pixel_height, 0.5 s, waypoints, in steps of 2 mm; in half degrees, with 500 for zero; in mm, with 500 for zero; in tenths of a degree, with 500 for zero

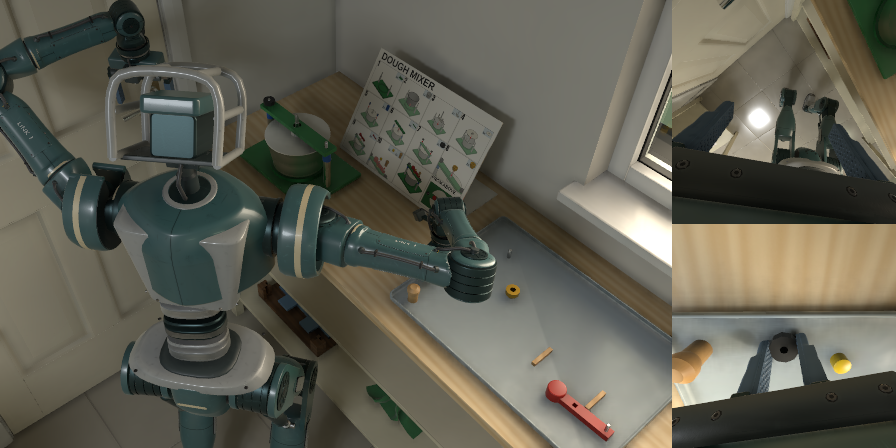R 238 1363 1130, 1 100 0, 61 0 79, 29. L -436 1026 1360, 0 100 0, 98 0 -17, 110. Base. Camera 2203, -1 73 69, 100 1 0

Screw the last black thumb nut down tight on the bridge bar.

R430252441500478500471 L145099588 B500500500
